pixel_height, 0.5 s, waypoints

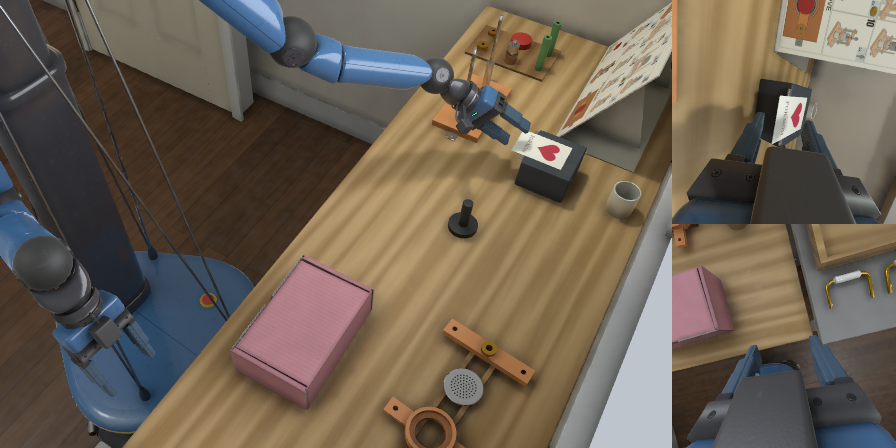R -318 962 473, 34 90 -25, -59 0 -81, 70. L 400 1049 1088, 82 53 -20, 47 -83 -29, 55. Base. Camera 1146, 0 79 62, 100 -1 0

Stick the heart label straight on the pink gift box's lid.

R125367184 L521134095500500500500 B500500500
